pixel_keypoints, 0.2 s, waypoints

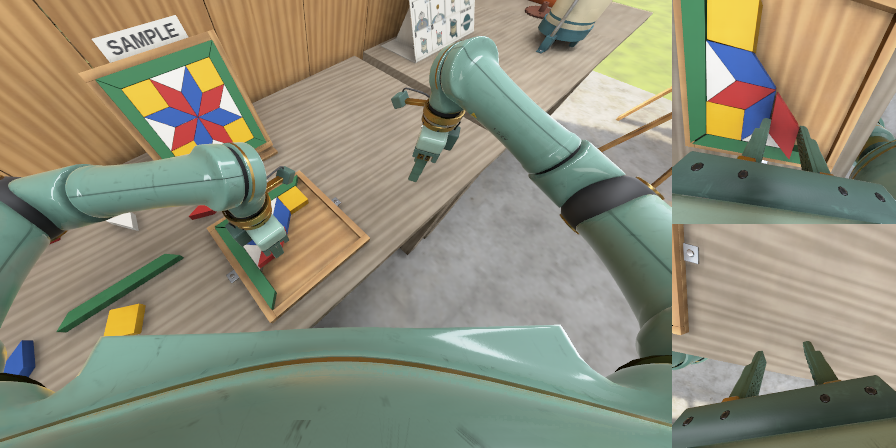R 191 -134 528, -1 48 87, 37 -81 45, 52. L -134 41 462, 0 48 88, 66 66 -36, 37. Base. Camera 485, 0 -48 -88

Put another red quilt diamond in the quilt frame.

L418487522443542521429520513 B500500500
